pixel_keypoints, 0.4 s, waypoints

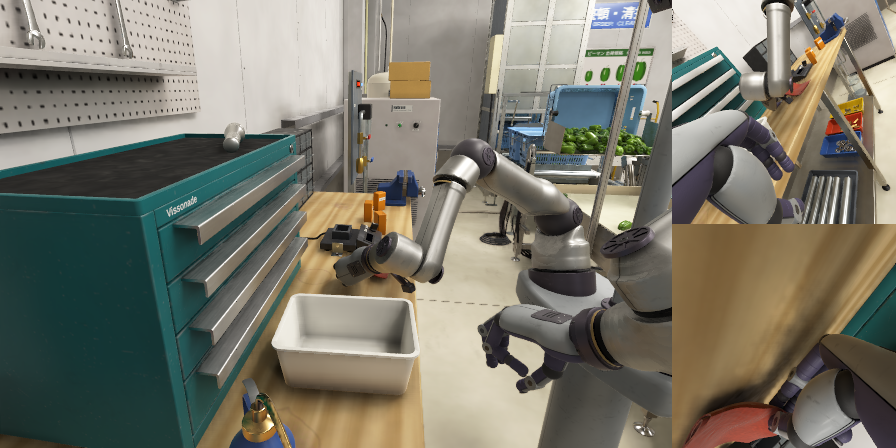R 55 106 993, 12 -11 99, -86 48 16, 0, tips 15 38 137, 23 55 138, 5 54 138, -11 28 70. L 254 211 554, -13 83 54, 46 54 -71, 30, tips 17 -28 137, 25 -74 138, 6 -75 138, -11 -31 88. Camera 464, -1 -94 -33

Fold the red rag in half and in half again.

R517576497522558498518561496t504528489i499484493m500488493r500500500 L708628499688739497659693502t500500500i500500500m500500500r500500499
